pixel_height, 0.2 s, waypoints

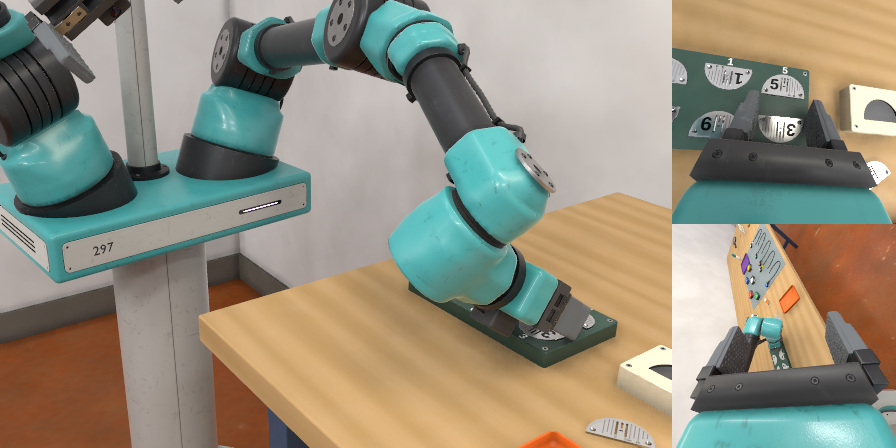R -185 82 670, 58 45 -68, -75 63 -23, 94. L 232 387 730, 69 57 44, 54 -1 -84, 57. Camera 428, 0 37 93, 100 -1 0

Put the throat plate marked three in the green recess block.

L548306041500500501510
